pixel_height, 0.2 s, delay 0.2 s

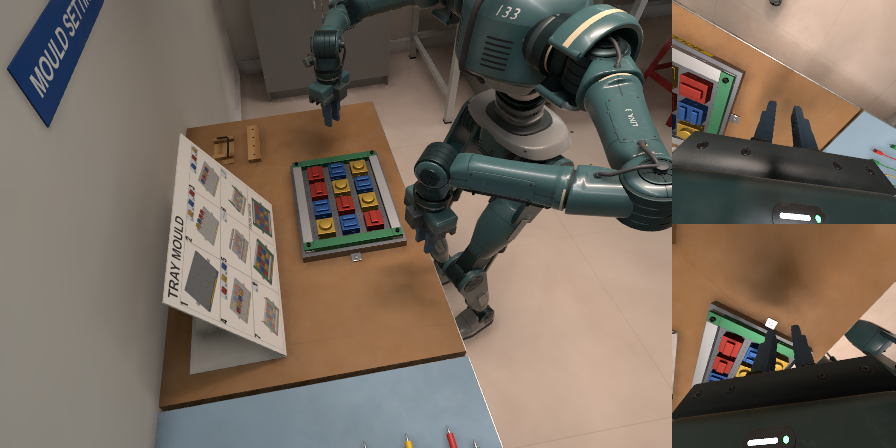R -54 715 983, 0 100 0, 62 0 79, 22. L 138 715 554, 0 100 0, 41 0 -91, 22. Base. Camera 832, -5 76 65, 100 6 0

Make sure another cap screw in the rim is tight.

done
